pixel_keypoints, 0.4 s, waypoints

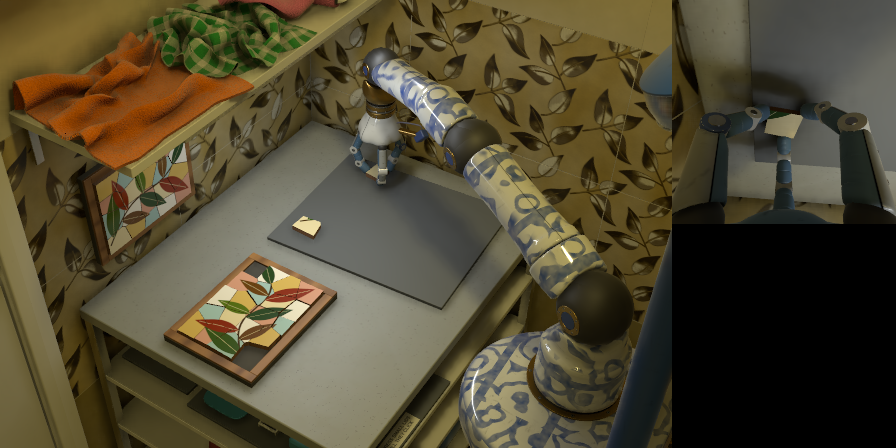R 90 -112 1955, 1 76 65, -82 38 -43, 41, tips 0 -27 146, 26 15 146, -25 14 146. Base. Camera 1206, -1 -76 -65

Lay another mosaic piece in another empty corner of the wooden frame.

R543345497550411496534421499t500505499i493494498m506497498 B500500500
